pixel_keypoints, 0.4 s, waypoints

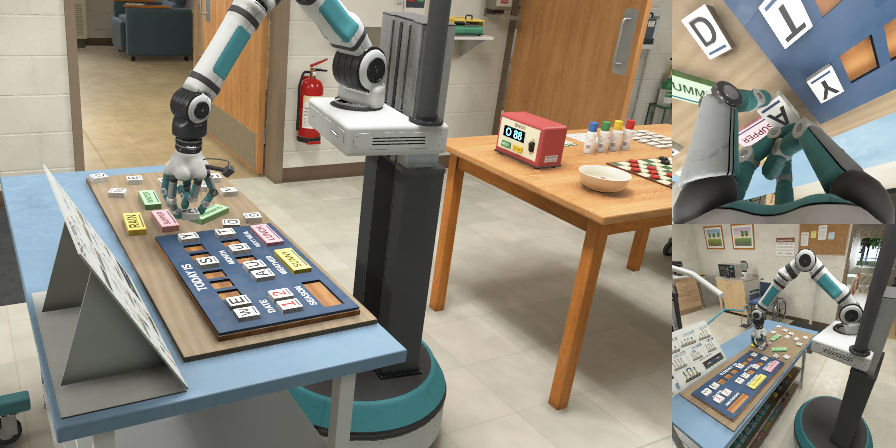R -355 -33 1647, -14 91 40, -89 6 -45, 36, tips 0 -38 146, -20 7 93, 11 17 148, -11 17 147, 13 4 122. Base. Camera 684, 7 -93 -37

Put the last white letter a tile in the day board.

R359428447363501447344503450t500510497i500500500m498493496r502492497l501501499 B500500500
